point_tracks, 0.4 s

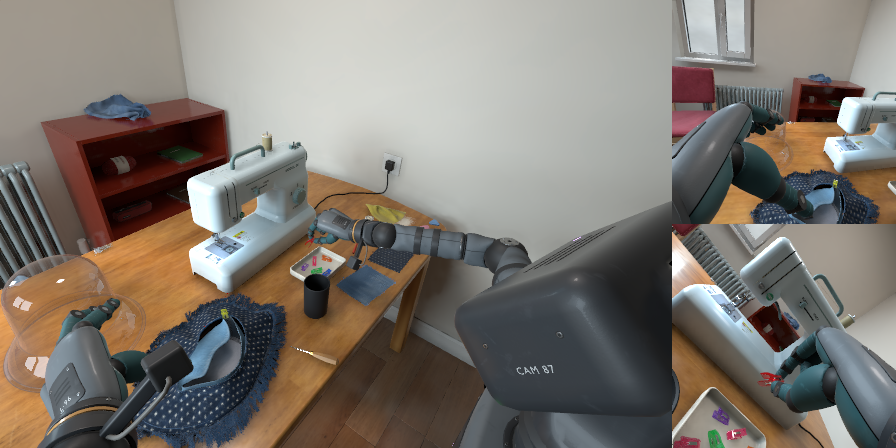R -59 38 932, -47 37 80, -73 -68 -12, 0, tips 16 38 124, 16 55 125, 6 45 63, -10 43 56, -22 41 51. L -231 136 411, 4 9 100, 82 56 -8, 96, tips 15 12 123, 21 -106 124, 4 -106 125, -13 -107 122, -28 -104 102. Camera 686, 7 -84 -54
0: (334.1, 220.3, 0.836)
1: (316.3, 239.2, 0.933)
2: (310.9, 234.3, 0.931)
3: (0.016, 0.038, 0.124)
4: (0.016, 0.055, 0.125)
5: (0.006, 0.045, 0.063)
6: (-0.010, 0.043, 0.056)
7: (-0.022, 0.041, 0.051)
10: (60.1, 370.0, 0.292)
11: (181.7, 364.4, 0.406)
12: (106.9, 308.0, 0.416)
13: (0.015, 0.012, 0.123)
14: (0.021, -0.106, 0.124)
15: (0.004, -0.106, 0.125)
16: (-0.013, -0.107, 0.122)
17: (-0.028, -0.104, 0.102)

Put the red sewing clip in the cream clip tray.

0: (343.9, 221.6, 0.898)
1: (331.7, 243.2, 0.995)
2: (327.1, 238.2, 0.998)
3: (0.019, 0.064, 0.113)
4: (0.022, 0.028, 0.112)
5: (0.006, 0.044, 0.063)
7: (-0.021, 0.041, 0.051)
10: (60.4, 370.0, 0.292)
11: (181.8, 364.3, 0.407)
12: (107.1, 308.0, 0.416)
